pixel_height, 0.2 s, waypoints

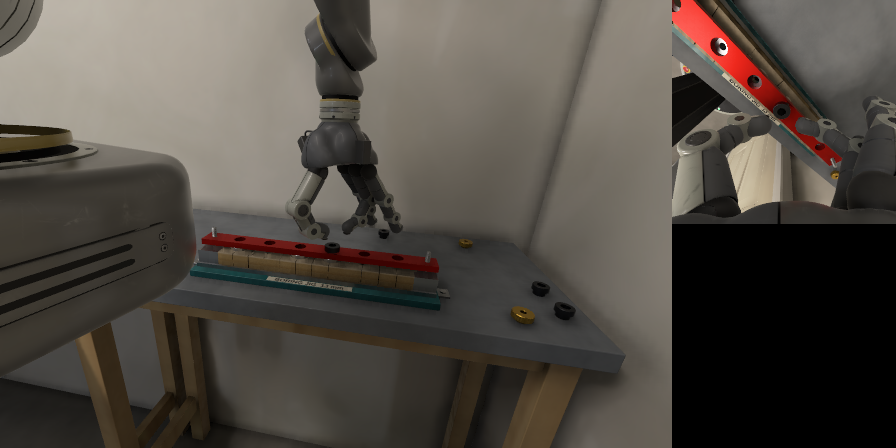R 10 182 465, 2 100 -3, 81 0 59, 29, tips 0 -28 158, 30 107 169, 0 25 160, -30 112 167. Base. Camera 268, 2 33 94, 100 -5 0

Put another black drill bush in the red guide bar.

R352229096500492500501t500499500i500513491m500501500r500510492 B500500500
